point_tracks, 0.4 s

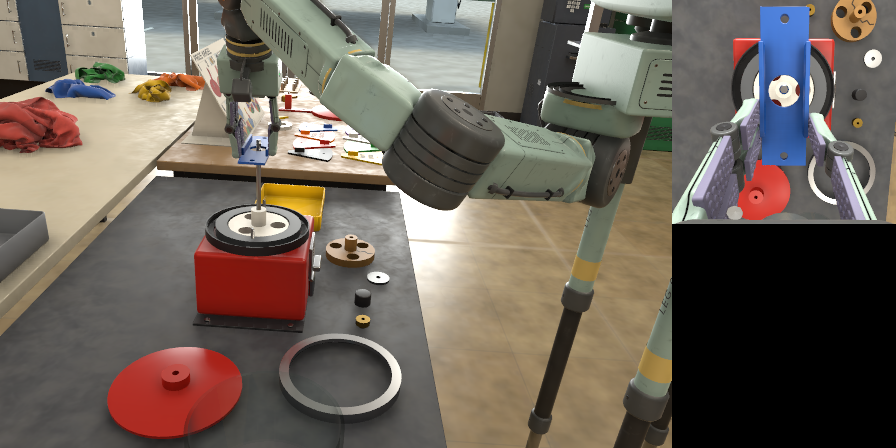R -127 -128 873, -4 76 65, 100 6 -1, 41. Base. Camera 554, 6 -91 -42
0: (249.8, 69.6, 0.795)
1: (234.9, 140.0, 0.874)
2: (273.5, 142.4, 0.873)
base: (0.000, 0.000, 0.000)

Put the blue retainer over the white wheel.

0: (250.2, 126.4, 0.830)
1: (238.6, 189.2, 0.909)
2: (270.1, 191.3, 0.908)
